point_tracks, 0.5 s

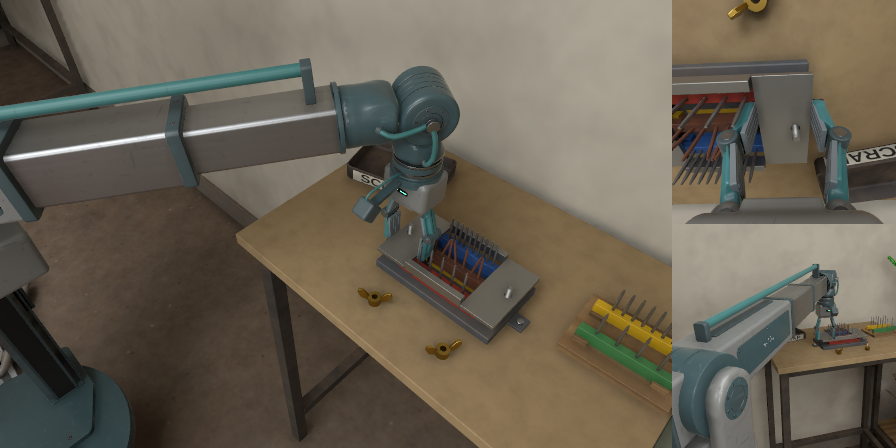R 107 22 769, 2 71 71, -70 -50 51, 51. Base. Camera 609, -2 -71 -71
0: (414.7, 175.5, 0.684)
1: (426.7, 250.5, 0.751)
2: (389.4, 225.9, 0.787)
base: (0.000, 0.000, 0.000)

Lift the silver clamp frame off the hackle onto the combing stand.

0: (410.8, 126.5, 0.630)
1: (423.1, 209.1, 0.701)
2: (385.5, 190.6, 0.729)
